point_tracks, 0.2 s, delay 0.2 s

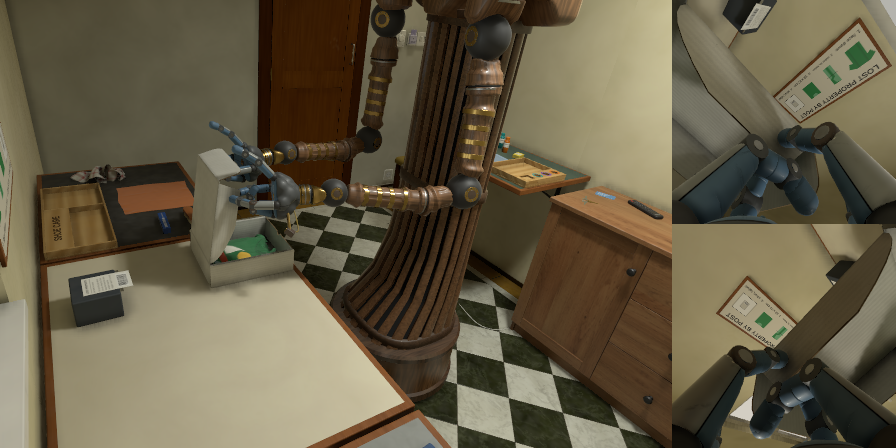R -384 -167 1385, -73 29 -62, 68 40 -62, 0, tips 0 -7 176, -26 0 114, 0 11 179, -140 0 161. L -279 -70 1224, -97 7 -25, 25 47 -84, 0, tips 0 3 174, -26 0 113, 0 -13 181, -139 0 161. Base. Camera 1568, 9 -88 -47
0: (244.1, 161.2, 1.459)
1: (209.1, 167.9, 1.392)
2: (212.4, 170.1, 1.379)
3: (0.000, -0.007, 0.176)
4: (-0.026, 0.000, 0.114)
5: (0.000, 0.011, 0.179)
6: (-0.140, 0.000, 0.161)
10: (276.5, 195.0, 1.254)
11: (232.8, 198.9, 1.216)
12: (232.4, 195.8, 1.232)
13: (0.000, 0.003, 0.174)
14: (-0.026, 0.000, 0.113)
15: (0.000, -0.013, 0.181)
16: (-0.139, 0.000, 0.161)
base: (0.000, 0.000, 0.000)

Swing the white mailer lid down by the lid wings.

0: (249.8, 163.3, 1.472)
1: (215.4, 170.1, 1.404)
2: (218.7, 172.3, 1.392)
3: (0.000, 0.005, 0.169)
4: (-0.025, 0.000, 0.114)
5: (0.002, -0.001, 0.173)
6: (-0.139, 0.000, 0.161)
10: (282.4, 196.8, 1.266)
11: (239.3, 200.8, 1.228)
12: (238.8, 197.7, 1.245)
13: (0.000, -0.007, 0.166)
15: (0.001, 0.001, 0.173)
16: (-0.140, 0.000, 0.160)
